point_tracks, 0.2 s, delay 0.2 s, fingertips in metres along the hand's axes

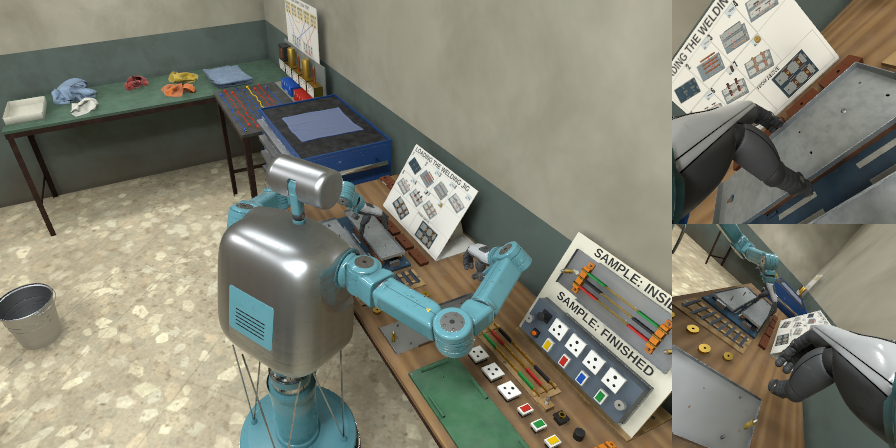R 413 143 1525, -4 65 76, -30 -73 61, 22, tips 15 29 124, 22 65 125, 4 65 125. L 144 26 1936, 5 81 58, -91 28 -31, 91, tips 15 5 124, 21 -101 126, 4 -100 125. Base. Camera 1198, -4 -82 -57
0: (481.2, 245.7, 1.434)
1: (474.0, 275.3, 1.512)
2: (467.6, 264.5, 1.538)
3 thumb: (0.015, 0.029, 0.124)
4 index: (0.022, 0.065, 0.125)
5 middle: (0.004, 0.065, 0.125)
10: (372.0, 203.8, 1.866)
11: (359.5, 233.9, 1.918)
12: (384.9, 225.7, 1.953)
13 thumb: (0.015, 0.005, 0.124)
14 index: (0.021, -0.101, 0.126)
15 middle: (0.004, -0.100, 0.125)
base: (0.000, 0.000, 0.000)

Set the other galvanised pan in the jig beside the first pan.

0: (481.1, 245.7, 1.434)
1: (474.0, 275.4, 1.512)
2: (467.5, 264.5, 1.538)
4 index: (0.022, 0.066, 0.125)
10: (371.9, 206.4, 1.871)
11: (361.2, 235.8, 1.926)
12: (383.2, 228.7, 1.956)
13 thumb: (0.015, -0.029, 0.124)
14 index: (0.021, -0.080, 0.129)
15 middle: (0.004, -0.086, 0.125)
